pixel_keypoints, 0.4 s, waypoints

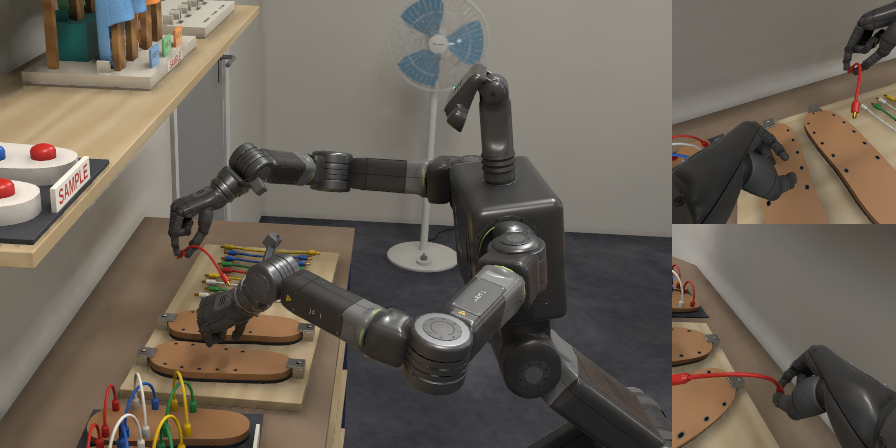R -306 52 1919, -27 95 15, -85 -16 -51, 1, tips 15 35 125, 16 58 125, 7 44 64, -10 42 57, -22 41 52. L -198 197 1729, 2 65 76, 99 6 -9, 10, tips 15 -29 125, 15 -64 126, 6 -44 75, -10 -41 66, -22 -39 59. Base. Camera 911, 3 -93 -37

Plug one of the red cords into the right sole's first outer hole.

R360451499352541490344539494t501508498i501492497m500500500r500500500l500500500 L382602500399662500380661500t500500500i500500500m500501499r500500500l500500500 B500500500
